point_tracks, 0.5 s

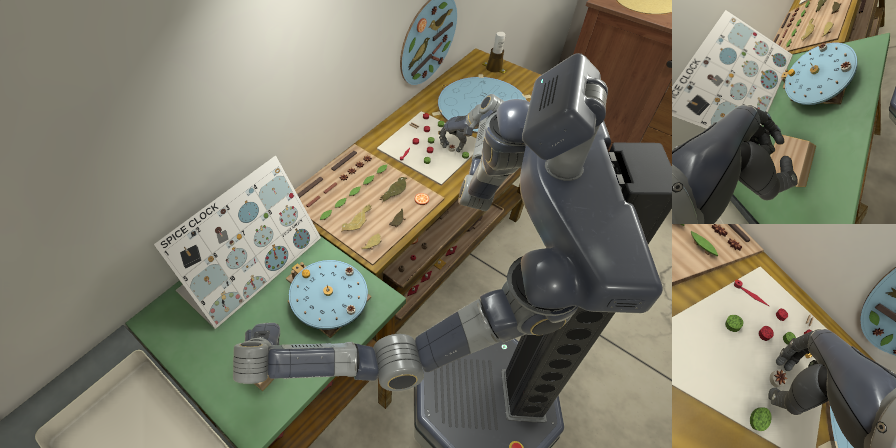R 405 -272 1829, 6 63 78, -78 -45 43, 33, tips 15 23 125, 24 71 126, 7 71 126, -10 40 66, -21 39 59. L -141 306 1234, 7 63 77, 6 77 -63, 9, tips 17 -30 106, 18 -64 108, 7 -44 74, -10 -40 66, -21 -39 60. Base. Camera 1296, -7 -63 -77
0: (455.2, 118.0, 1.736)
1: (458.0, 147.9, 1.818)
2: (444.6, 142.0, 1.841)
3: (0.015, 0.023, 0.125)
4: (0.024, 0.071, 0.126)
5: (0.007, 0.071, 0.126)
6: (-0.010, 0.040, 0.066)
7: (-0.021, 0.039, 0.059)
10: (266.6, 328.9, 1.141)
11: (275.0, 358.9, 1.225)
12: (275.2, 347.5, 1.243)
13: (0.017, -0.030, 0.106)
14: (0.018, -0.064, 0.108)
15: (0.007, -0.044, 0.074)
16: (-0.010, -0.040, 0.066)
17: (-0.021, -0.039, 0.060)
base: (0.000, 0.000, 0.000)

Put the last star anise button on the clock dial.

0: (455.1, 118.4, 1.738)
1: (455.5, 147.2, 1.823)
2: (446.9, 143.4, 1.838)
3: (0.015, 0.033, 0.125)
4: (0.024, 0.063, 0.126)
5: (0.007, 0.062, 0.126)
7: (-0.021, 0.039, 0.058)
10: (266.5, 329.0, 1.141)
11: (274.9, 359.0, 1.225)
12: (275.1, 347.5, 1.243)
15: (0.007, -0.044, 0.073)
